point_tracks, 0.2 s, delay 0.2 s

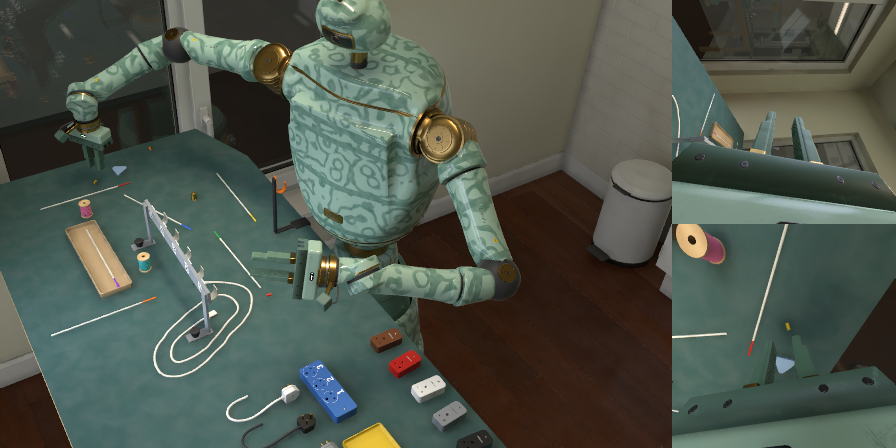R -668 -167 2197, -3 77 63, -90 -29 32, 24. L -153 79 1529, -99 -11 -8, 13 -89 -44, 24. Base. Camera 1359, 3 -77 -64
0: (87.4, 126.2, 2.121)
1: (101.1, 165.0, 2.190)
2: (88.4, 160.8, 2.204)
10: (317.7, 269.9, 1.539)
11: (257.2, 253.7, 1.520)
12: (255.2, 273.3, 1.539)
base: (0.000, 0.000, 0.000)

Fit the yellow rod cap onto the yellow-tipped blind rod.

0: (87.9, 128.2, 2.127)
1: (101.9, 166.5, 2.197)
2: (88.6, 162.9, 2.209)
10: (317.7, 270.2, 1.538)
11: (257.2, 253.9, 1.519)
12: (255.2, 273.5, 1.539)
base: (0.000, 0.000, 0.001)
